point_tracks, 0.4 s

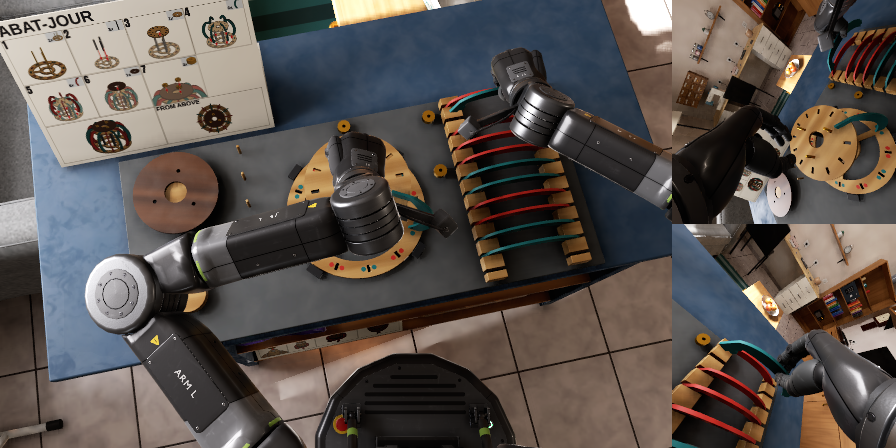R 297 -236 1112, 23 7 97, -24 -96 13, 0, tips 14 39 124, 24 53 125, 6 54 125, -10 40 58, -21 40 53. L 25 -66 933, -22 21 95, -17 95 -25, 20, tips 15 -30 124, 23 -64 125, 6 -64 125, -10 -40 66, -21 -39 59. Base. Camera 1165, -1 -27 -96
0: (508.1, 65.9, 0.995)
1: (507.4, 92.7, 1.110)
2: (504.3, 82.0, 1.113)
3: (0.014, 0.039, 0.124)
4: (0.024, 0.053, 0.125)
5: (0.006, 0.054, 0.125)
6: (-0.010, 0.040, 0.058)
7: (-0.021, 0.040, 0.053)
10: (375.0, 152.2, 0.818)
11: (350.0, 190.7, 0.928)
12: (354.4, 165.2, 0.938)
13: (0.015, -0.030, 0.124)
14: (0.023, -0.064, 0.125)
15: (0.006, -0.064, 0.125)
16: (-0.010, -0.040, 0.066)
17: (-0.021, -0.039, 0.059)
base: (0.000, 0.000, 0.000)

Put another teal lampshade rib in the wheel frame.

0: (533.8, 89.4, 0.926)
1: (497.8, 124.8, 1.039)
2: (495.0, 113.3, 1.042)
3: (0.017, 0.055, 0.118)
4: (0.022, 0.045, 0.122)
5: (0.006, 0.048, 0.122)
6: (-0.010, 0.042, 0.056)
7: (-0.021, 0.041, 0.051)
10: (393.5, 136.6, 0.784)
11: (402.0, 173.9, 0.897)
12: (399.7, 146.6, 0.904)
14: (0.023, -0.064, 0.126)
15: (0.006, -0.065, 0.126)
17: (-0.022, -0.039, 0.059)
